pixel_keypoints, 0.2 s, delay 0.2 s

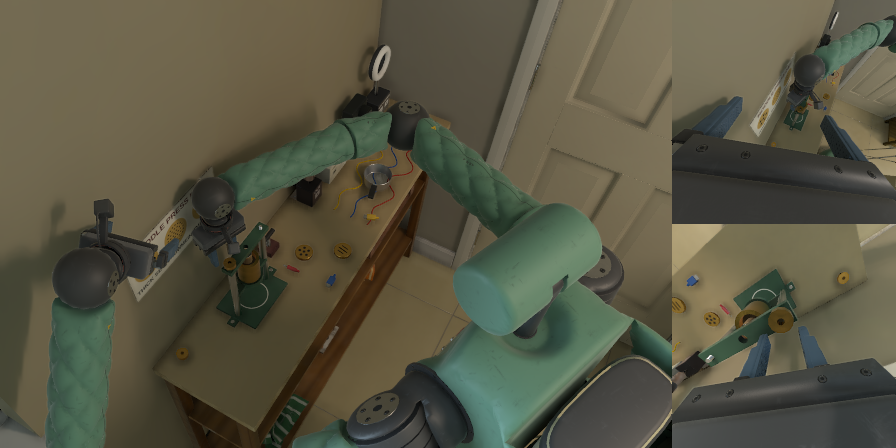R -261 72 1471, -4 60 80, -73 53 -44, 40. L -342 23 1107, 8 -26 96, 97 25 -1, 110. Camera 1467, 3 -60 -80

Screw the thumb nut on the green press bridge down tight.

R388509492399548489386562496 L276550500340532500269504500
